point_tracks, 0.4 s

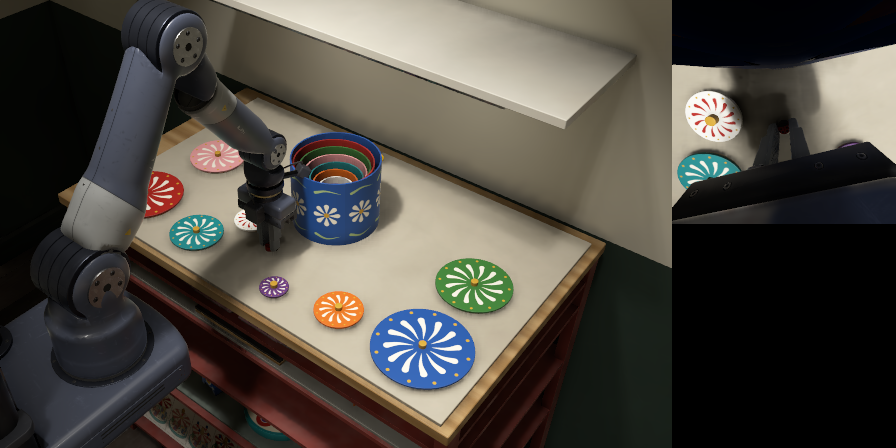R -131 34 1542, 0 77 64, 79 39 -48, 17. Base. Camera 1038, 0 -77 -64
0: (265.1, 192.1, 1.465)
1: (261.8, 236.6, 1.550)
2: (275.6, 244.1, 1.533)
base: (0.000, 0.000, 0.000)

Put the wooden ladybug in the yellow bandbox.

0: (266.5, 173.5, 1.441)
1: (264.5, 220.4, 1.525)
2: (275.7, 226.4, 1.511)
